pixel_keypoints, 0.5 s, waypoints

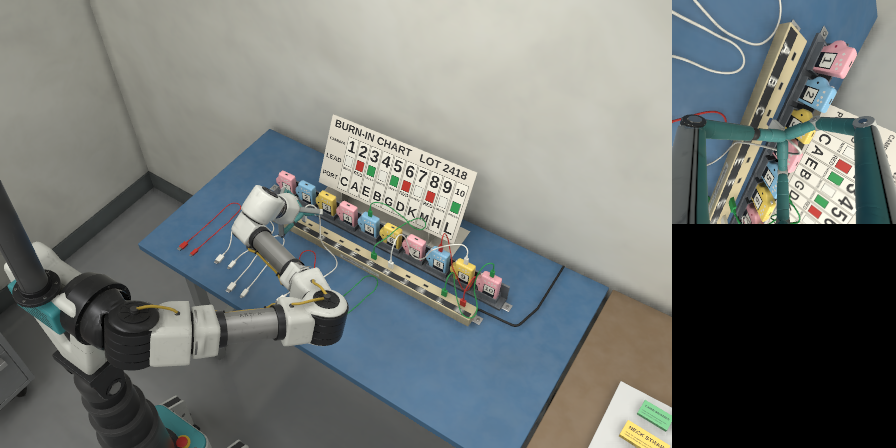R -85 -30 1927, 33 7 94, 50 -86 -12, 0, tips 0 -3 165, 6 3 167, -8 3 167. Base. Camera 2300, -4 -66 -75

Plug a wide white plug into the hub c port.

R458487522474489520477480519t500504498i489495494m509496495 B500500500
